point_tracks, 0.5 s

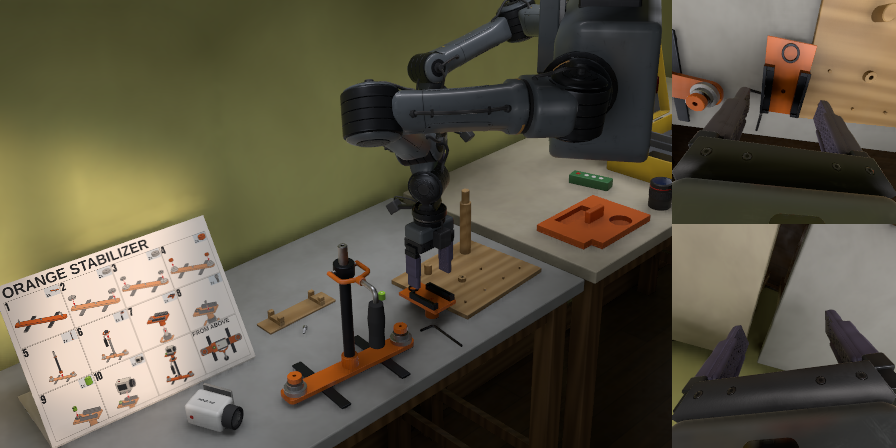R 247 -111 2252, 6 89 46, -30 45 -84, 94. L 194 102 1853, 6 89 46, 77 -33 55, 78. Base. Camera 1049, -6 -89 -46
0: (433.1, 134.0, 2.197)
1: (438.2, 169.5, 2.300)
2: (428.9, 188.3, 2.205)
10: (428.4, 220.8, 1.798)
11: (445.7, 264.0, 1.880)
12: (411.7, 281.2, 1.826)
base: (0.000, 0.000, 0.000)

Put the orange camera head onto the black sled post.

0: (432.9, 134.2, 2.197)
1: (438.0, 169.7, 2.300)
2: (428.7, 188.5, 2.204)
10: (428.2, 230.6, 1.807)
11: (445.5, 273.3, 1.889)
12: (411.9, 290.8, 1.835)
